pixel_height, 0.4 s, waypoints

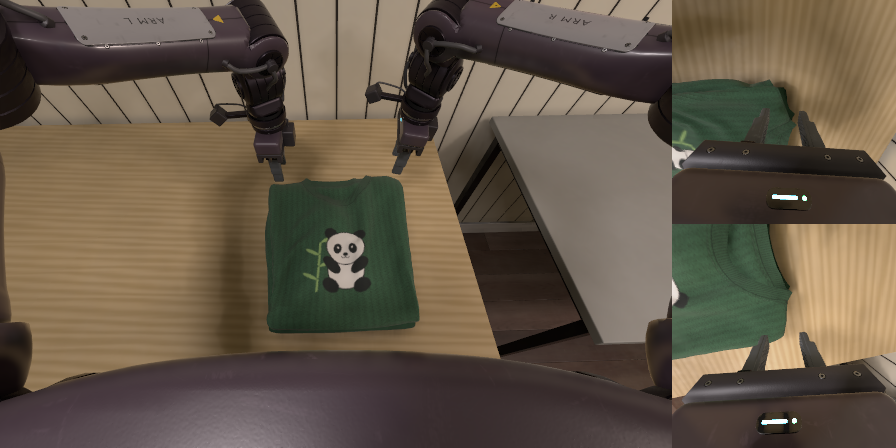R 137 458 451, -10 99 3, 12 -2 99, 44. L -127 474 441, -1 100 0, 0 0 100, 41. Base. Head 0 58. Camera 606, 0 85 53, 100 0 0

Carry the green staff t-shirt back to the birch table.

R390160139497485489496 L278168130500500500500 B500500500 E499500
